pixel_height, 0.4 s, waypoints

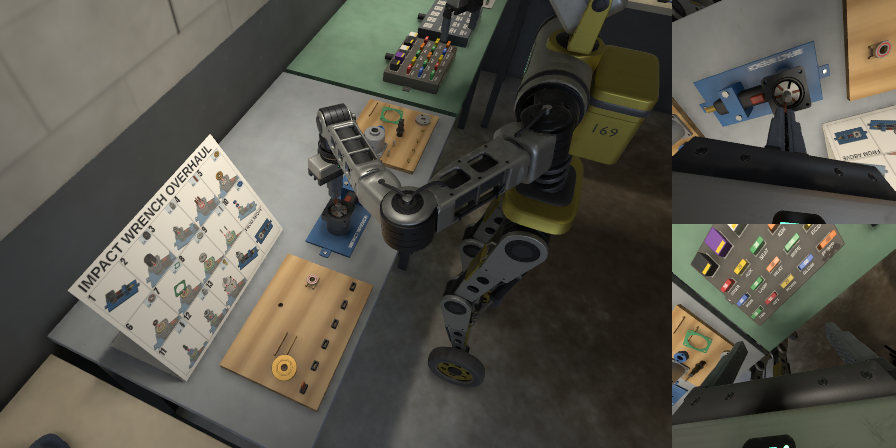R 375 722 1320, 0 100 0, 81 0 58, 110. L -4 786 712, 0 100 0, -81 0 -59, 2. Base. Camera 911, 0 79 62, 100 0 0

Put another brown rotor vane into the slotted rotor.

R457030189500499500500 L333193118500500500498 B500500500
